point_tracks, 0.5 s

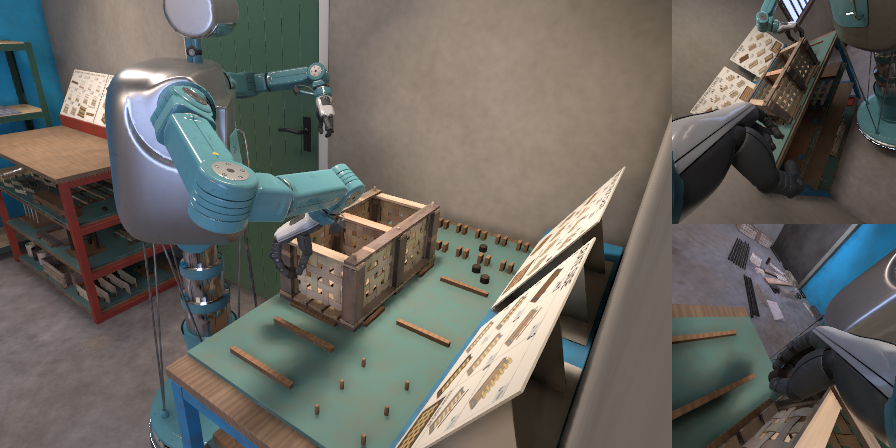R -94 99 958, -2 91 42, -99 -7 11, 13, tips 16 34 124, 25 60 125, 7 65 125. L -40 -307 1536, -2 90 43, -36 -41 84, 25, tips 17 -19 107, 17 -75 107, 6 -43 74. Base. Camera 655, 2 -90 -43
0: (290.5, 218.3, 0.907)
1: (299.5, 268.7, 0.956)
2: (284.6, 267.5, 0.959)
3: (0.016, 0.034, 0.124)
4: (0.025, 0.060, 0.125)
5: (0.007, 0.065, 0.125)
10: (323.7, 101.0, 1.484)
11: (321.4, 134.3, 1.555)
12: (325.7, 137.4, 1.516)
13: (0.017, -0.019, 0.107)
14: (0.017, -0.075, 0.107)
15: (0.006, -0.043, 0.074)
base: (0.000, 0.000, 0.000)

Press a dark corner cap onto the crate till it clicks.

0: (286.1, 170.8, 0.943)
1: (291.9, 221.4, 0.993)
2: (283.2, 220.8, 0.995)
3: (0.018, 0.066, 0.109)
4: (0.021, 0.045, 0.119)
5: (0.006, 0.045, 0.116)
10: (323.7, 100.9, 1.484)
11: (321.4, 134.3, 1.555)
12: (325.7, 137.3, 1.517)
15: (0.006, -0.043, 0.073)
